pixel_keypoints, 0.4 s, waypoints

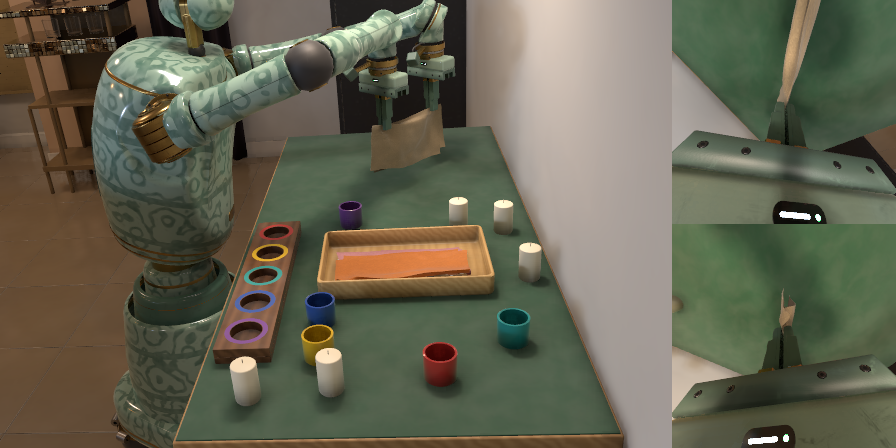R 113 -230 1606, 7 90 43, -68 -27 68, 2. L 234 -290 1705, 9 90 44, -67 -27 69, 2. Base. Camera 1467, -8 -90 -44

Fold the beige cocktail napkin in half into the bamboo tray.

R528253526532331524528328526 L588234503586307505592310500 B500500500
